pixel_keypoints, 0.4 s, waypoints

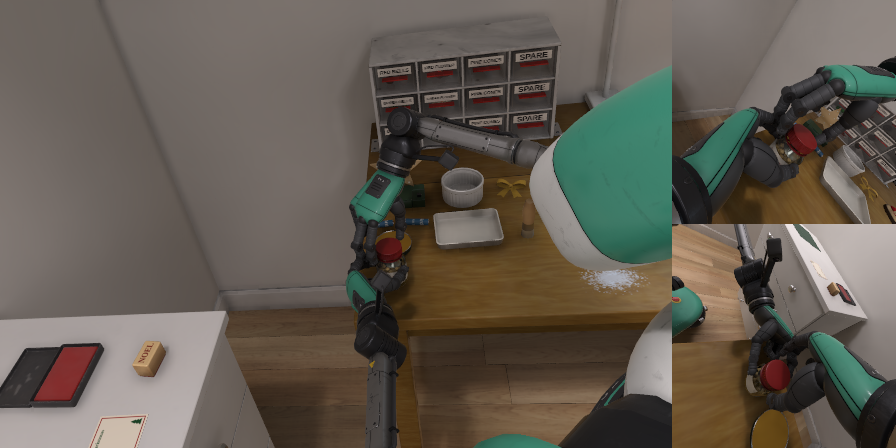R 89 39 1029, 16 77 62, -72 51 -46, 63, tips 15 8 124, 24 86 126, 6 86 125, -10 41 66, -21 39 60. L 97 76 1047, 59 -36 72, 81 27 -52, 46, tips 15 -17 124, 24 -78 126, 6 -78 125, -10 -43 56, -22 -42 51. Camera 771, -16 -77 -62

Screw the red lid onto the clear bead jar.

R541451500562514499535547502t500505500i500496500m500495500r500500500l500500500 L515604501563566504540554497t505451480i497527493m500526491r500500500l500500500
